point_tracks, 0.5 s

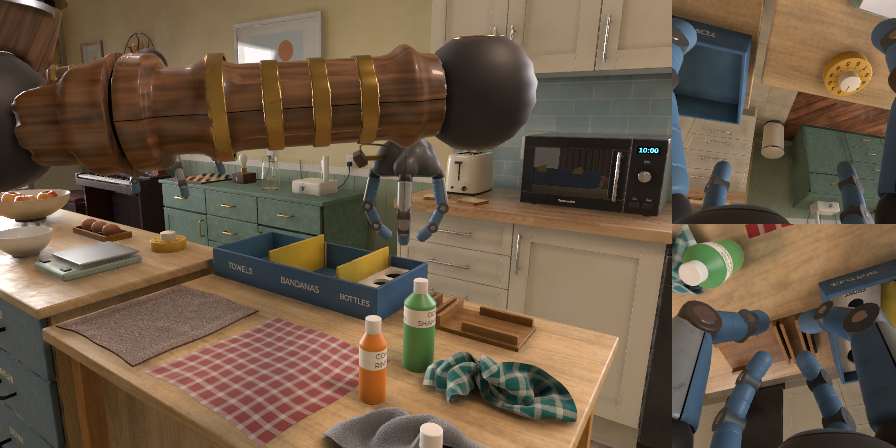R 130 14 922, 0 97 22, 17 -22 96, 45, tips 0 -33 179, 32 0 179, 0 32 179, -32 0 179. L -412 -122 1277, 10 89 45, -92 26 -30, 195, tips 0 110 179, 110 0 179, 0 -110 179, -110 0 179. Base. Camera 437, 0 -97 -23
0: (405.1, 167.1, 0.895)
1: (402.7, 234.7, 0.890)
2: (403.9, 226.5, 0.953)
3: (0.000, -0.033, 0.179)
4: (0.032, 0.000, 0.179)
5: (0.000, 0.032, 0.179)
6: (-0.032, 0.000, 0.179)
10: (166.4, 132.1, 1.223)
11: (135.5, 186.2, 1.244)
12: (218.8, 167.2, 1.309)
13: (0.000, 0.110, 0.179)
14: (0.110, 0.000, 0.179)
15: (0.000, -0.110, 0.179)
16: (-0.110, 0.000, 0.179)
base: (0.000, 0.000, 0.000)

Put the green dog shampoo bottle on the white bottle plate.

0: (410.5, 170.3, 0.861)
1: (409.8, 240.6, 0.856)
2: (407.3, 231.6, 0.920)
3: (0.000, -0.032, 0.179)
4: (0.033, 0.000, 0.179)
5: (0.000, 0.033, 0.179)
6: (-0.033, 0.000, 0.179)
10: (166.4, 132.1, 1.223)
11: (135.5, 186.2, 1.244)
12: (218.8, 167.2, 1.310)
